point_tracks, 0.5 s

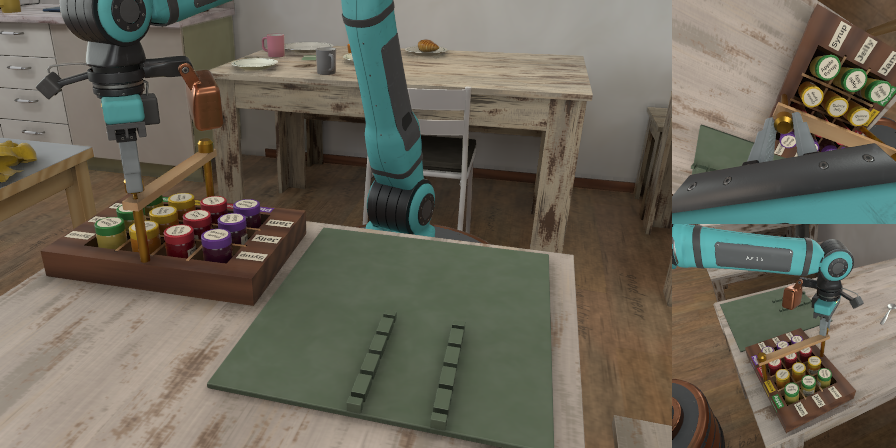R -280 -62 850, 1 91 42, -36 -39 85, 24. Camera 467, -1 -91 -42
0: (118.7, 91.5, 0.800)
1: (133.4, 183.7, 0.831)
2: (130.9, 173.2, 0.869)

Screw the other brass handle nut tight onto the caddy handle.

0: (119.4, 99.5, 0.804)
1: (133.2, 187.7, 0.846)
2: (132.1, 182.9, 0.863)
